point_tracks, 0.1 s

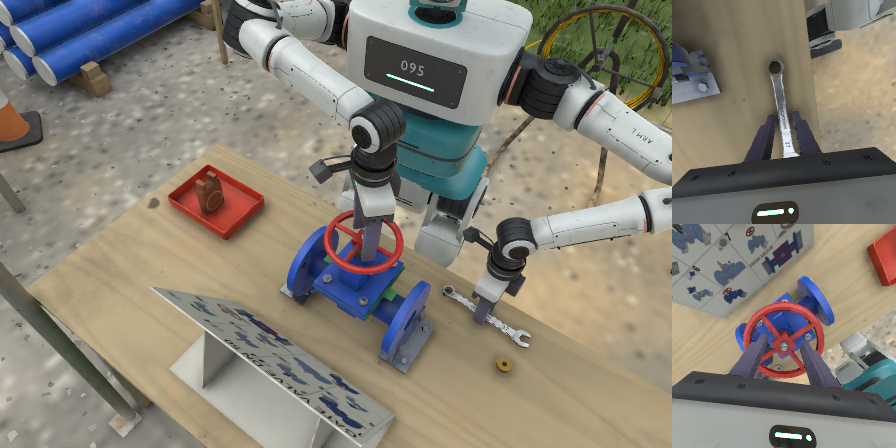R 51 26 879, -3 63 78, -18 -77 61, 63. L 326 194 1074, 1 65 76, 64 -59 50, 33. Base. Camera 962, 3 -63 -78
0: (368.5, 192.4, 0.786)
1: (368.0, 255.9, 0.854)
2: (358.3, 219.8, 0.905)
10: (496.2, 280.3, 0.982)
11: (488.7, 302.7, 1.087)
12: (477.1, 319.0, 1.060)
base: (0.000, 0.000, 0.000)

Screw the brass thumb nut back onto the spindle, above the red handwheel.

0: (367.1, 184.4, 0.776)
1: (366.7, 249.4, 0.844)
2: (356.9, 213.0, 0.895)
10: (498.4, 277.2, 0.970)
11: (490.7, 300.2, 1.074)
12: (479.0, 316.7, 1.048)
